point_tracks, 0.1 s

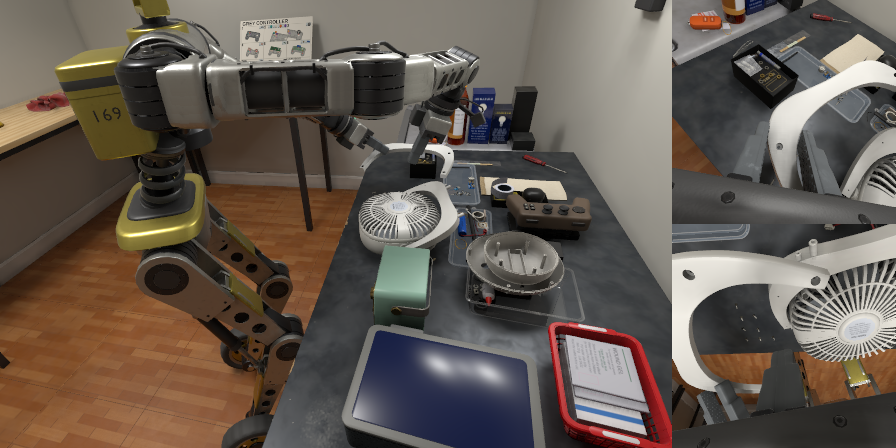R 177 -151 845, -29 72 63, -6 64 -77, 0. L 114 -200 957, 76 32 56, 35 52 -78, 30. Base. Camera 1271, -8 -82 -57
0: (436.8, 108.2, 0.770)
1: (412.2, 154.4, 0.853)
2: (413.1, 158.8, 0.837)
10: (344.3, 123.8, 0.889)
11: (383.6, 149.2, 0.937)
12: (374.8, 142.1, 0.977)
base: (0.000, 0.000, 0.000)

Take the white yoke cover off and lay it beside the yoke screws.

0: (435.9, 109.5, 0.776)
1: (411.4, 155.5, 0.858)
2: (412.6, 160.0, 0.842)
10: (342.8, 129.4, 0.910)
11: (376.7, 153.4, 0.977)
12: (367.6, 148.6, 1.006)
